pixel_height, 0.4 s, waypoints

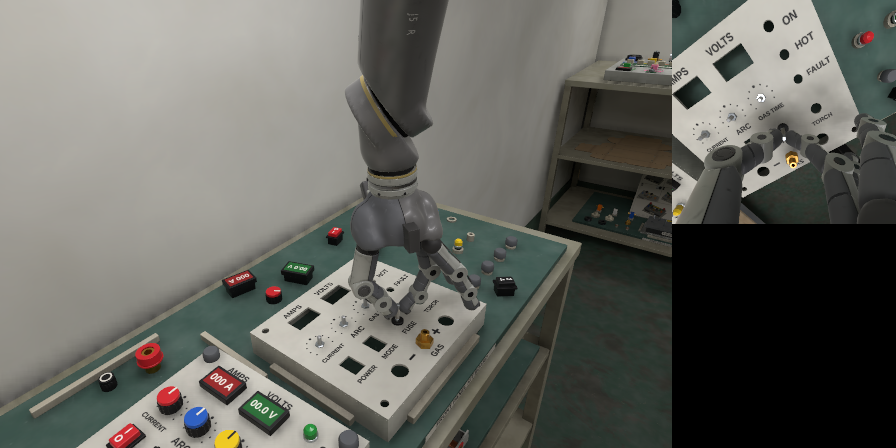R 68 408 517, 5 100 1, 97 -5 25, 2, tips 0 -14 176, 30 100 175, 0 11 178, -30 97 176. Base. Camera 501, -2 48 88, 100 5 0

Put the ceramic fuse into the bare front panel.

R397304087500500500498t500506497i500500500m500491497r500500500 B500500500
